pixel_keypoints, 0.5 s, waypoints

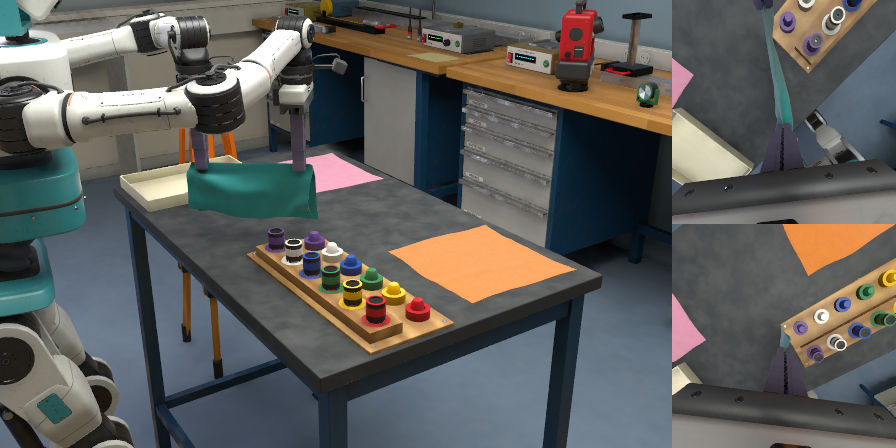R -73 -120 1553, 2 92 39, -11 39 -92, 2. L -273 -125 1575, 2 92 38, -11 38 -92, 2. Base. Camera 628, -2 -92 -39

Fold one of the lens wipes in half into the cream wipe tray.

R461322500464406502462413498 L361321500365408502366405499 B500500553
